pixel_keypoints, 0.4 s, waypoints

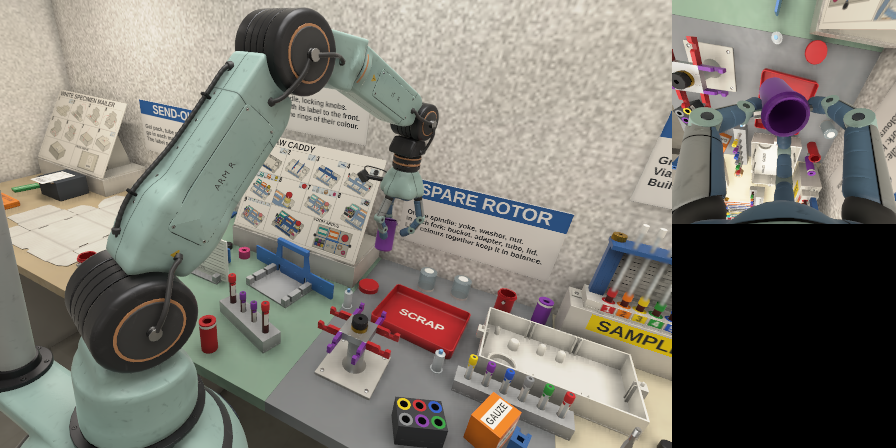R 135 13 867, -9 89 44, 75 -23 62, 46, tips 0 -35 146, 32 20 147, -18 10 143. Base. Camera 1474, 8 -89 -44

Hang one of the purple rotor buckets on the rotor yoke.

R564439473550520471559508474t500508498i491486496m497502501 B499500500
